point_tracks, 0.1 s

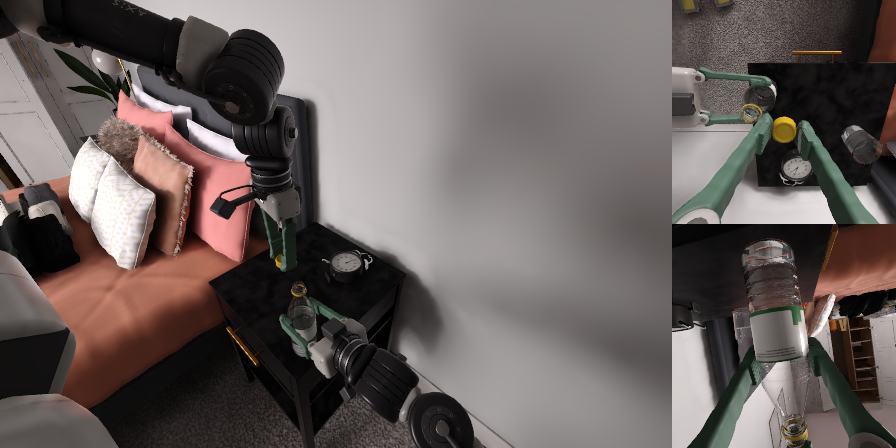R -78 198 602, -62 -17 77, -76 38 -53, 55. L -106 65 551, -1 81 58, -60 -47 65, 30. Camera 625, 0 -82 -57
0: (332.8, 340.2, 0.510)
1: (313.1, 304.0, 0.622)
2: (284.6, 323.0, 0.582)
10: (274.8, 204.5, 0.481)
11: (276.4, 248.9, 0.567)
12: (288.1, 262.4, 0.535)

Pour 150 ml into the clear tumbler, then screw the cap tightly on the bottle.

0: (332.7, 340.0, 0.510)
1: (312.6, 304.2, 0.621)
2: (285.0, 322.5, 0.583)
10: (285.9, 215.3, 0.462)
11: (286.6, 261.7, 0.543)
12: (298.5, 272.6, 0.519)
